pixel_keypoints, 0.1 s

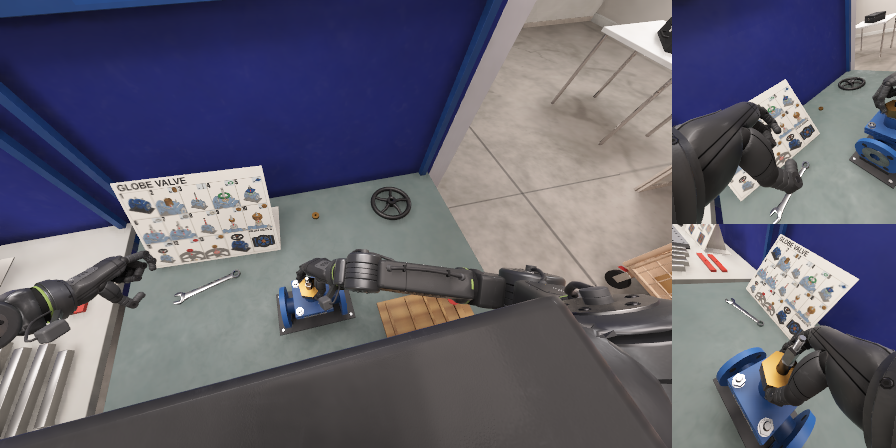R -66 159 620, -26 70 67, -65 -63 41, 44, tips 11 11 104, 20 67 105, 5 68 105, -8 33 50, -17 34 45. L -364 115 489, 39 41 83, -11 91 -40, 25, tips 13 -13 90, 13 -66 91, 6 -36 62, -8 -33 56, -18 -33 50. Base. Head -13 58. Camera 797, 0 -53 -85

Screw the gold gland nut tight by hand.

R488565476474608499472579499t503515498i499492499m500491499r500500499l500500499 L239562497310606496320567501t500500500i500500500m500500500r500500500l499500499 B500500500 E500500
